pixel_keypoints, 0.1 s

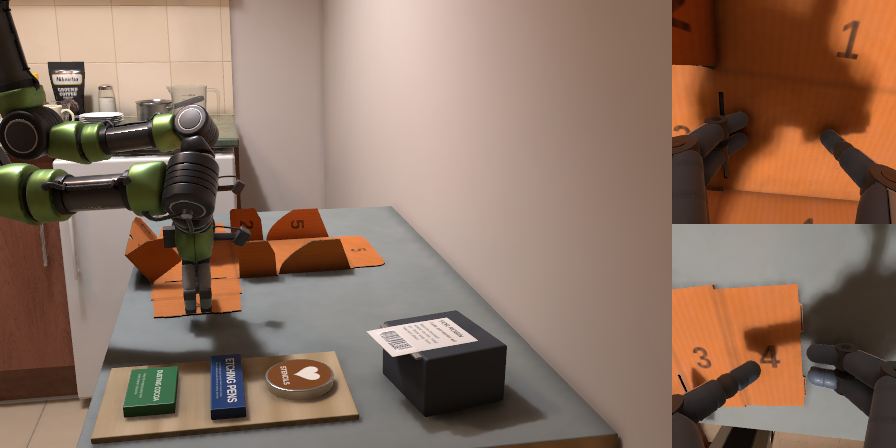R -220 125 1144, -2 92 40, 20 39 -90, 40, tips 0 -29 129, 12 28 131, -12 28 131. L -261 43 1426, 0 96 28, 23 27 -94, 72, tips 0 45 145, 12 -43 146, -12 -44 146. Base. Camera 444, 0 -96 -27

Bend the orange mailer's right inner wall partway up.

R360525506363611507365641504t500500500i500500500m500500500 L365449502370545507369528497t500498501i500503500m500506500 B500500500
